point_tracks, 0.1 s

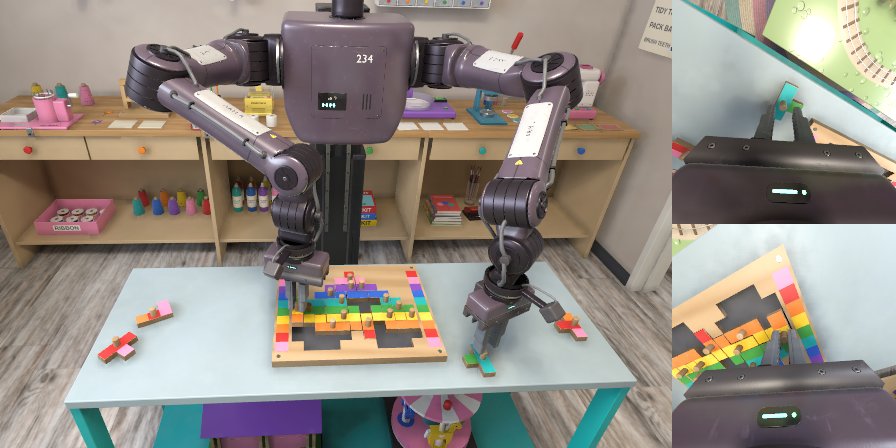R -75 155 861, -3 85 53, -96 -17 22, 10. L 272 214 800, -4 85 53, -88 23 -42, 25. Base. Camera 651, 3 -85 -53
0: (295.5, 252.5, 0.797)
1: (304.0, 304.3, 0.858)
2: (289.2, 301.0, 0.864)
10: (501.5, 290.7, 0.736)
11: (476.5, 345.8, 0.791)
12: (494.8, 337.4, 0.809)
base: (0.000, 0.000, 0.000)

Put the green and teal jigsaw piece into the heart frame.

0: (295.8, 256.0, 0.803)
1: (301.6, 306.6, 0.864)
2: (292.0, 304.4, 0.869)
10: (501.0, 294.5, 0.742)
11: (476.3, 349.0, 0.796)
12: (494.4, 340.6, 0.815)
